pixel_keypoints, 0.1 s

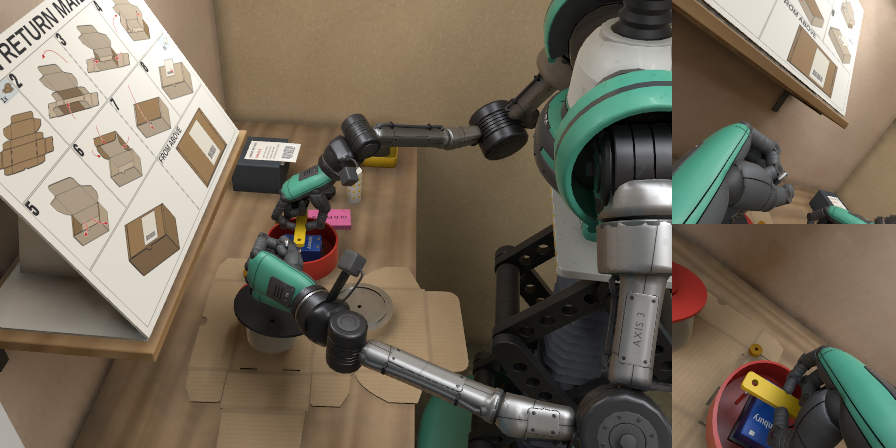R -67 12 1212, -3 83 55, -100 -4 1, 7, tips 18 31 106, 19 62 108, 6 45 63, -10 43 56, -22 42 51. L -86 21 957, -1 -48 88, 97 22 13, 0, tips 9 -38 125, 20 -38 72, 6 -37 71, -9 -37 59, -22 -38 55. Base. Camera 839, 0 -78 -62

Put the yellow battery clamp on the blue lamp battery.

R465431504470513504460512505t500503498i501494498m500500500r500500500l500500500 L436586500448521500435517500t500479493i500503500m501504499r500500500l500500500 B500500500
